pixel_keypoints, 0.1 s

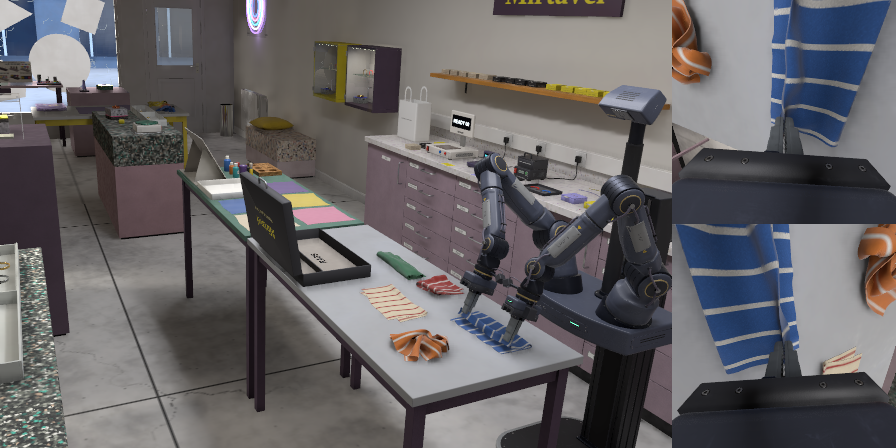R 426 280 2104, -38 92 11, -81 -28 -51, 2. L 516 340 1934, -38 92 12, 82 27 51, 2. Base. Camera 1774, 4 -95 -30

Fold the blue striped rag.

R640581499628632500625631502 L684619498671674499668672502
